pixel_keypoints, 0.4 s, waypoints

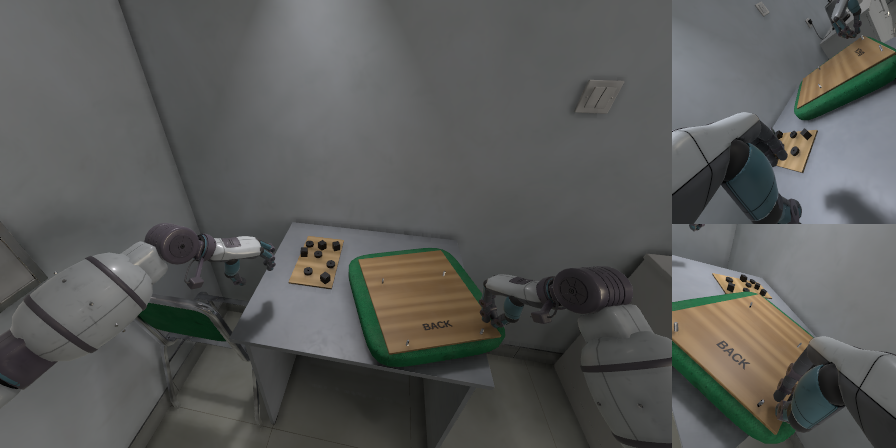R 398 239 715, 0 82 58, -34 -54 77, 0, tips 20 47 153, 31 65 155, 5 65 155. L -230 137 801, 7 64 77, -80 50 -33, 63, tips 21 -16 153, 29 -99 154, 6 -100 155. Base. Head 0 35. Camera 1462, 0 -81 -58

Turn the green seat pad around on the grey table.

R668598520654649518648640518t501504500i500498499m501499499 L362547484370593489393561497t499501500i500500500 B500500500
